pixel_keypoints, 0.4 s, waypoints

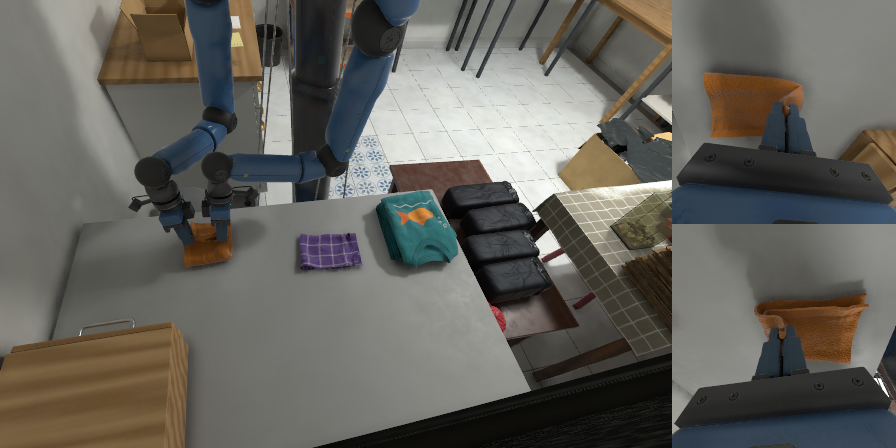R -417 41 940, 7 73 68, -21 -66 72, 8. L -326 31 957, -16 76 63, 26 64 -72, 8. Base. Camera 900, 10 -58 -81

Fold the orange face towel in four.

R340461563355514551356509545 L386455561387509551388504545 B500500500
